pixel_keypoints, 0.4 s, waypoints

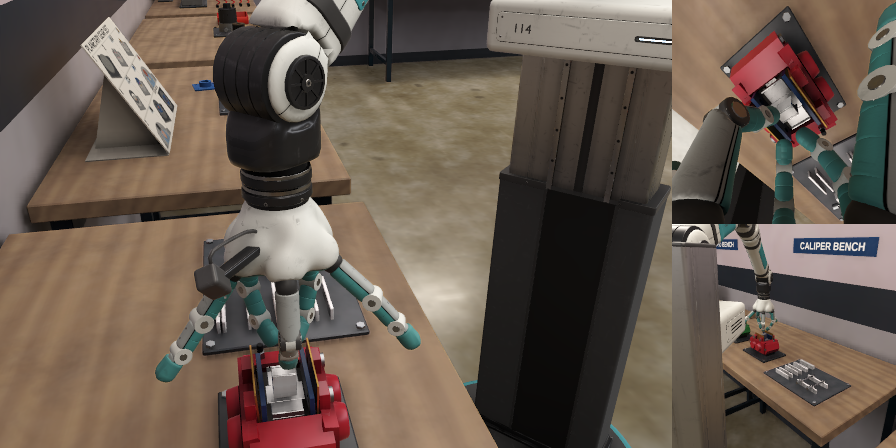R -48 112 582, 1 91 42, -17 -41 89, 25, tips 0 -20 146, 107 -35 134, 12 17 146, -12 17 146, -112 -37 130. Base. Camera 499, -1 -89 -45

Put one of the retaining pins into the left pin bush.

R446504497454698494449653501t500500500i506499494m500500500r499500500l500500500 B489566500
